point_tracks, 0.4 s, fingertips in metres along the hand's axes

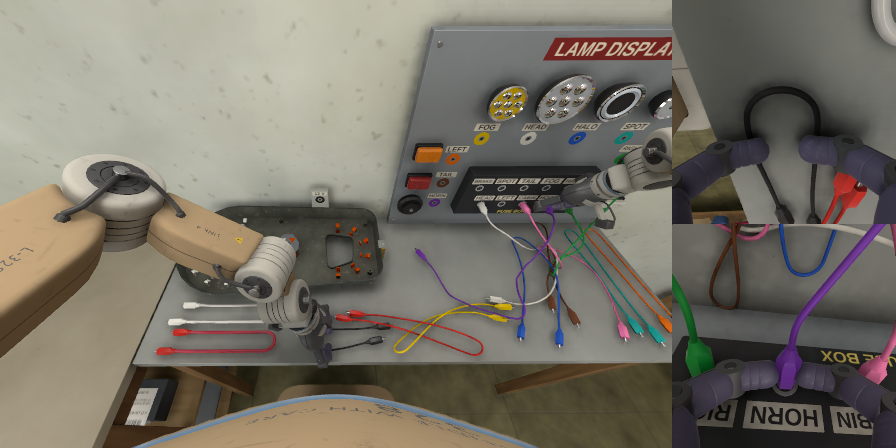R 560 -40 679, -3 26 97, -100 6 -5, 9, tips 0 -11 130, 0 14 130. L -14 266 583, 29 60 74, 0 -78 63, 18, tips 0 18 130, 0 -17 131. Base. Head 0 50. Camera 1470, 0 -64 -77
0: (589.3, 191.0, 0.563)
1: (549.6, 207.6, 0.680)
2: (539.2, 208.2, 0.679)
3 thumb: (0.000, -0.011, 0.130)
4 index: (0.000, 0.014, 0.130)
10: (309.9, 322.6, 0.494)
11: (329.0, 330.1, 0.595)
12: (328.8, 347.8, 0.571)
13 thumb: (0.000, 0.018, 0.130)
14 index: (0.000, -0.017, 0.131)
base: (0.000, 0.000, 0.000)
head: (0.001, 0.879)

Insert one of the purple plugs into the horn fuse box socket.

0: (586.0, 186.5, 0.570)
1: (545.7, 203.6, 0.687)
2: (538.6, 204.1, 0.686)
3 thumb: (0.000, 0.007, 0.115)
4 index: (0.000, -0.012, 0.111)
10: (310.0, 323.3, 0.494)
11: (329.2, 330.5, 0.596)
12: (328.9, 348.9, 0.571)
14 index: (0.000, -0.018, 0.133)
